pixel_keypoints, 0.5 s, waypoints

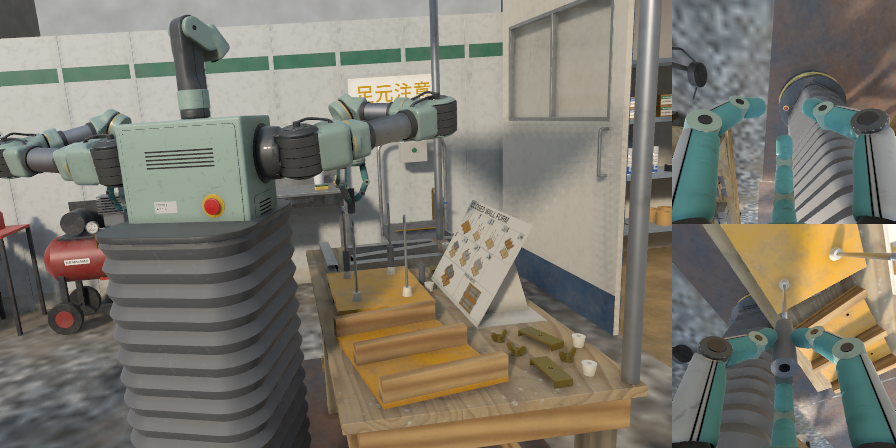R 42 -76 1450, 7 97 21, 60 13 -79, 16, tips 0 -16 146, 13 8 146, -14 8 146. L -623 -55 1537, 7 98 20, 72 -19 66, 41, tips 0 28 146, 25 -14 147, -25 -14 147. Base. Camera 537, -7 -98 -21

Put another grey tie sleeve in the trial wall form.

R501493566515550523518545531t500507497i488493493m511493494 L286412500303469502280475498t500500500i501500500m500500500 B500500500
